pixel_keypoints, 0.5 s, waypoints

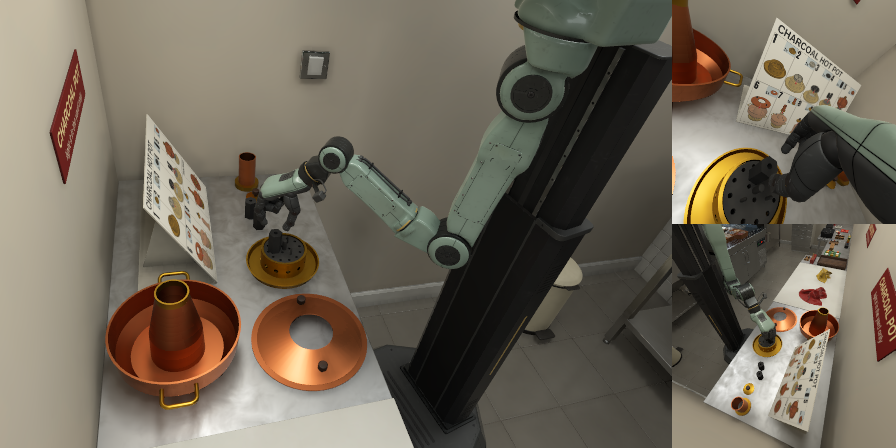R -158 -4 1231, -16 76 63, -97 -24 5, 24, tips 19 27 148, 19 86 150, 8 53 87, -13 48 79. Camera 942, 14 -76 -63

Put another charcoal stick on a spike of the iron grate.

R423393586431447584413445577t500499500i500500500m500500503r500500500
